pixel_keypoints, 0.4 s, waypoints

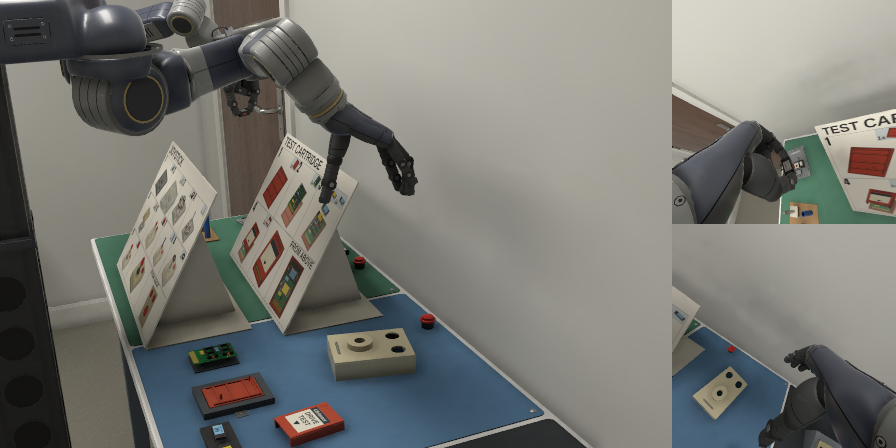R 40 -49 1165, 3 94 34, 93 -15 33, 96, tips 15 -12 123, 21 106 124, 4 106 125, -13 107 122, -28 104 102. L -201 -250 1745, 3 94 34, -69 27 -67, 13, tips 15 -28 124, 15 -67 125, 7 -45 63, -10 -42 57, -22 -41 52. Base. Camera 666, -4 -94 -34

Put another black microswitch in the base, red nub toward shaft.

R522321506487451505561436505 L402243505402328507409325502t500494498i501506499m500501501r500500500l500500500 B500592501
